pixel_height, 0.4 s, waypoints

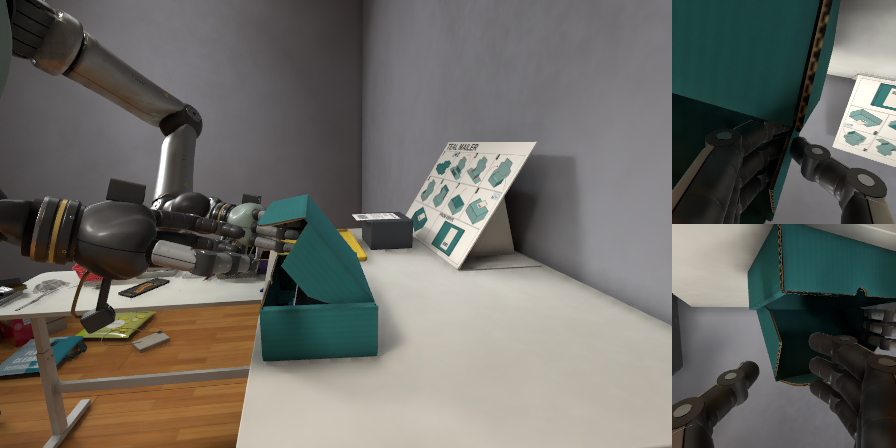R -119 125 400, 83 30 47, -50 3 87, 43, tips 0 -31 145, 23 30 147, 0 30 147, -23 30 147. L -51 161 631, 96 14 -25, 23 13 96, 0, tips 0 12 143, 23 0 146, 0 -2 145, -23 -4 146. Base. Camera 269, 0 22 98, 100 1 0

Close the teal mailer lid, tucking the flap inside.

R232219185467473519517t500491500i500508500m500508500r500508500 L307234109499500499500t500481491i500512494m500515491r500520487 B500500500
